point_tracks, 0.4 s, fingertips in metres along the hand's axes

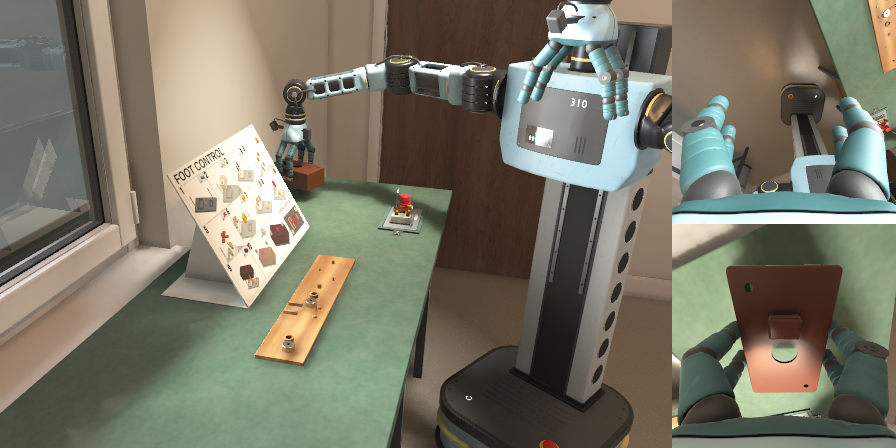R -120 -169 1751, -2 92 39, 55 -32 77, 81, tips 19 -48 131, 19 49 132, -19 49 132, -19 -48 132. L 341 -178 855, -2 92 39, -67 -30 68, 112, tips 19 66 131, 19 -66 131, -19 -66 131, -19 66 131. Base. Camera 617, 2 -92 -39
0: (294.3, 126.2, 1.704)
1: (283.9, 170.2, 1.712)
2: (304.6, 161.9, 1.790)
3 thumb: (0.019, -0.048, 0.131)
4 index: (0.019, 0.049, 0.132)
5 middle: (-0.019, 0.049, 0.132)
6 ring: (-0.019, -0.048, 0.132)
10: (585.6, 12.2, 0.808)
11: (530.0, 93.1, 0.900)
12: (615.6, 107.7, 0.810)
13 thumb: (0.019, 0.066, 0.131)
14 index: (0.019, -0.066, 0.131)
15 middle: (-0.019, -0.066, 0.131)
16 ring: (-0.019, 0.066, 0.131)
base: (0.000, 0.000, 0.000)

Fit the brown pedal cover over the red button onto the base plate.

0: (294.1, 124.9, 1.702)
1: (285.4, 168.3, 1.716)
2: (303.0, 161.3, 1.783)
3 thumb: (0.019, -0.020, 0.129)
4 index: (0.019, 0.007, 0.125)
5 middle: (-0.019, 0.006, 0.125)
6 ring: (-0.019, -0.006, 0.125)
10: (585.3, 12.3, 0.808)
11: (529.7, 93.2, 0.900)
12: (615.3, 107.8, 0.810)
